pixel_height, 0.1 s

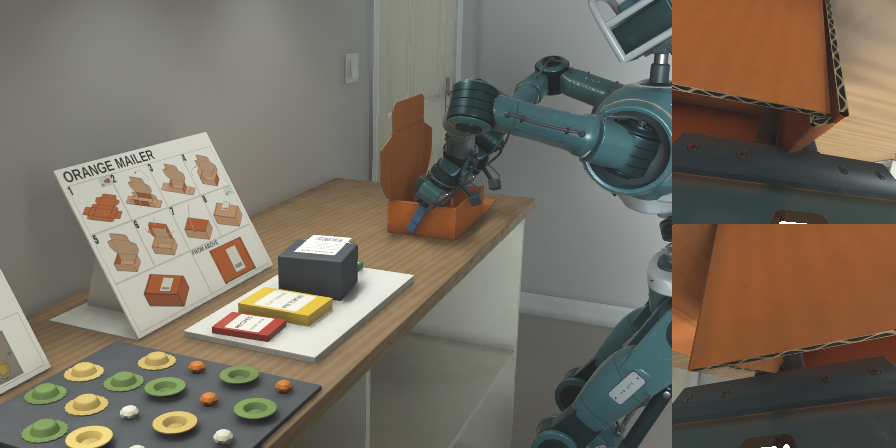R 266 529 2088, -48 84 24, -44 0 -90, 3. L 176 526 1868, -45 87 21, -44 0 -90, 15. Base. Camera 548, 0 27 96, 100 0 0

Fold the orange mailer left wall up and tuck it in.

R441206011501500500497 L411234002497500505509 B500500500
